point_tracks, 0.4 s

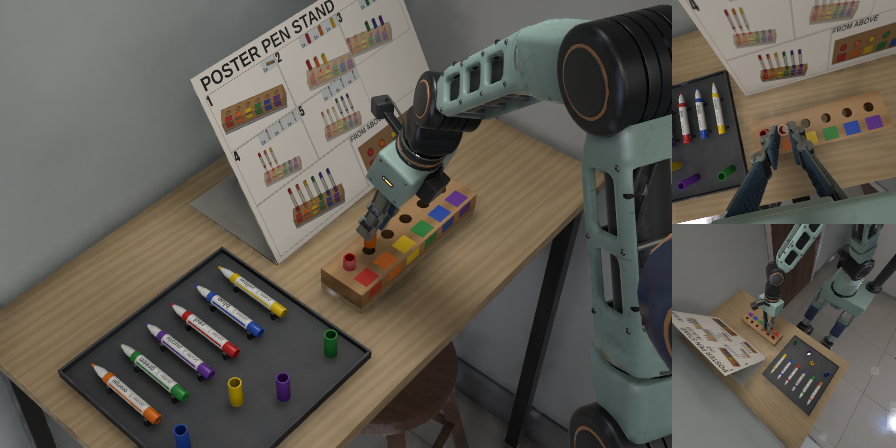R 54 -3 1342, -27 49 83, 66 -53 53, 17. Camera 1067, 0 -70 -72
0: (402.6, 174.9, 1.243)
1: (365.7, 228.0, 1.333)
2: (382.9, 213.9, 1.352)

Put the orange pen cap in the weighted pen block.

0: (402.3, 177.4, 1.246)
1: (369.5, 226.9, 1.340)
2: (379.0, 219.2, 1.351)
